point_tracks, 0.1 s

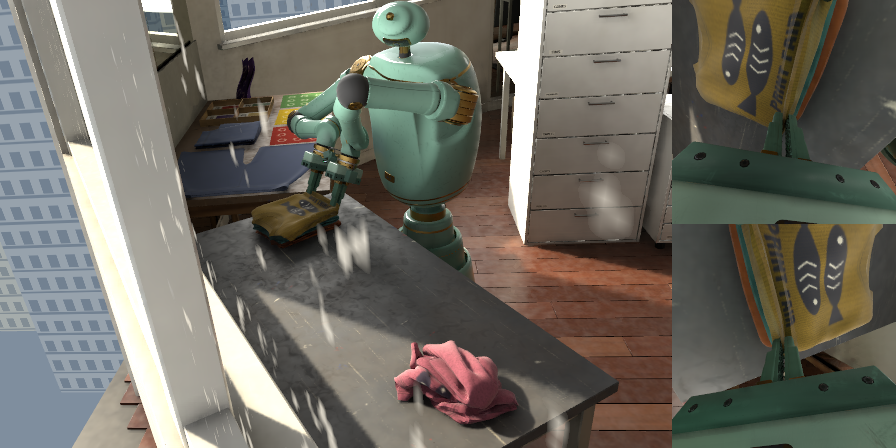R -81 -112 1939, -29 94 20, -76 -10 -65, 4. L -1 -68 1838, -29 94 19, 76 10 65, 7. Base. Camera 1676, -8 -88 -47
0: (320.9, 154.7, 1.915)
1: (313.4, 189.7, 1.947)
2: (307.7, 188.7, 1.931)
10: (345.6, 165.1, 1.815)
11: (337.7, 202.1, 1.847)
12: (331.3, 201.0, 1.829)
base: (0.000, 0.000, 0.000)

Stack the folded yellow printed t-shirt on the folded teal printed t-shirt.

0: (321.7, 156.4, 1.920)
1: (313.3, 191.3, 1.949)
2: (308.6, 190.4, 1.936)
10: (346.5, 167.0, 1.819)
11: (338.5, 203.8, 1.850)
12: (331.9, 202.7, 1.832)
